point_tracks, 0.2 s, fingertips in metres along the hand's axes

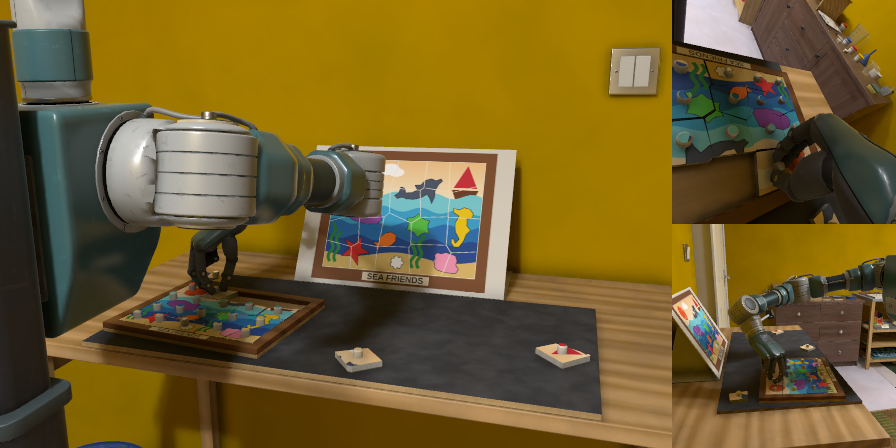R -221 114 1256, 2 97 22, -91 11 -40, 9, tips 15 35 125, 24 58 125, 6 59 125, -10 43 56, -22 42 51. Base. Camera 432, -2 -97 -23
0: (211.7, 221.2, 1.229)
1: (223.0, 283.2, 1.262)
2: (207.9, 285.5, 1.250)
3 thumb: (0.015, 0.035, 0.125)
4 index: (0.024, 0.058, 0.125)
5 middle: (0.006, 0.059, 0.125)
6 ring: (-0.010, 0.043, 0.056)
7 little: (-0.022, 0.042, 0.051)
base: (0.000, 0.000, 0.000)

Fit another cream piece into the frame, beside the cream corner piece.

0: (211.4, 220.7, 1.228)
1: (224.3, 282.6, 1.262)
2: (206.3, 285.3, 1.249)
3 thumb: (0.015, 0.031, 0.124)
4 index: (0.024, 0.063, 0.125)
5 middle: (0.006, 0.064, 0.125)
6 ring: (-0.011, 0.042, 0.056)
7 little: (-0.022, 0.042, 0.052)
